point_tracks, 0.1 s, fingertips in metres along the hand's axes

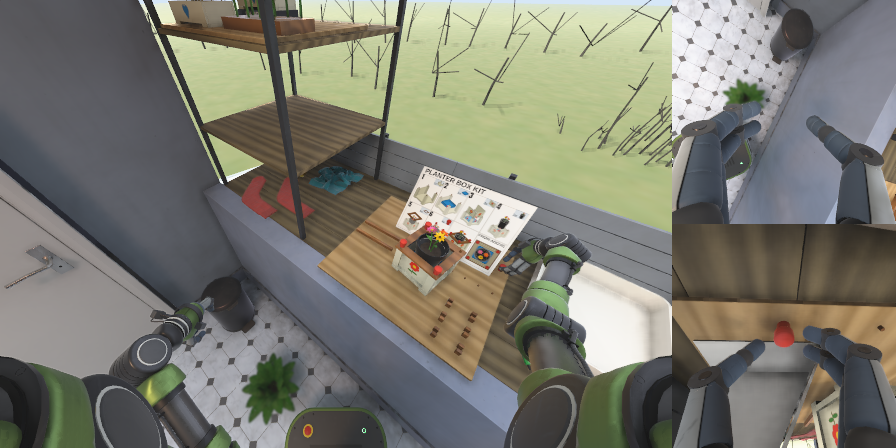R 672 159 882, -23 56 79, -54 61 -59, 42, tips 0 -30 146, 12 29 147, -12 29 147. L -390 285 662, -18 37 91, 30 -86 41, 50, tips 0 34 146, 12 -33 147, -12 -33 146. Base. Head 0 46. Camera 798, 0 -70 -72
0: (534.1, 249.1, 0.787)
1: (506.3, 258.0, 0.900)
2: (504.9, 269.1, 0.864)
3 thumb: (0.000, -0.030, 0.146)
4 index: (0.012, 0.029, 0.147)
5 middle: (-0.012, 0.029, 0.147)
10: (185.5, 320.4, 0.552)
11: (209.3, 307.4, 0.676)
12: (196.6, 332.0, 0.647)
13 thumb: (0.000, 0.034, 0.146)
14 index: (0.012, -0.033, 0.147)
15 middle: (-0.012, -0.033, 0.146)
base: (0.000, 0.000, 0.000)
head: (-0.001, 0.798)

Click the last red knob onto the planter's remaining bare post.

0: (532.0, 251.2, 0.796)
1: (504.7, 259.7, 0.909)
2: (503.2, 270.9, 0.873)
3 thumb: (0.000, -0.030, 0.145)
10: (185.4, 320.4, 0.552)
11: (209.3, 307.4, 0.676)
12: (196.5, 332.1, 0.647)
13 thumb: (0.000, 0.035, 0.146)
